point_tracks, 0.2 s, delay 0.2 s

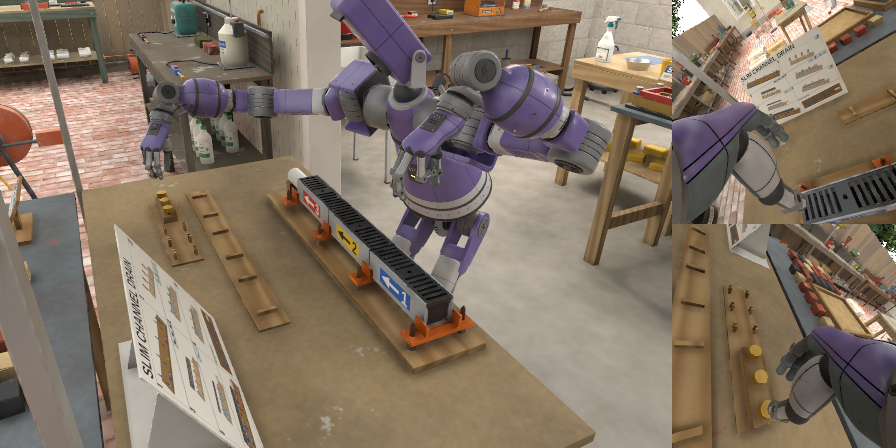R -505 -154 1585, 0 88 47, -23 46 -86, 35, tips 15 22 124, 24 72 125, 6 72 125, -10 40 66. L 150 -70 997, 1 88 47, 81 -28 52, 71, tips 15 -4 125, 24 -90 125, 6 -90 126, -10 -40 66. Base. Camera 728, 0 -88 -47
0: (155.1, 130.4, 1.528)
1: (166.0, 166.6, 1.609)
2: (156.4, 173.8, 1.561)
3: (0.015, 0.022, 0.124)
4: (0.024, 0.072, 0.125)
5: (0.006, 0.072, 0.125)
6: (-0.010, 0.040, 0.066)
10: (421.6, 121.2, 0.941)
11: (434.9, 178.8, 1.021)
12: (398.3, 191.1, 0.974)
13: (0.015, -0.004, 0.125)
14: (0.024, -0.090, 0.125)
15: (0.006, -0.090, 0.126)
16: (-0.010, -0.040, 0.066)
base: (0.000, 0.000, 0.000)

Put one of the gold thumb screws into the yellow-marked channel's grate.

0: (150.6, 135.2, 1.542)
1: (163.5, 171.0, 1.621)
2: (150.7, 177.9, 1.576)
3: (0.015, 0.021, 0.124)
4: (0.024, 0.073, 0.125)
5: (0.006, 0.072, 0.126)
6: (-0.010, 0.040, 0.067)
10: (421.6, 121.2, 0.941)
11: (434.9, 178.8, 1.021)
12: (398.3, 191.2, 0.974)
13: (0.015, -0.003, 0.125)
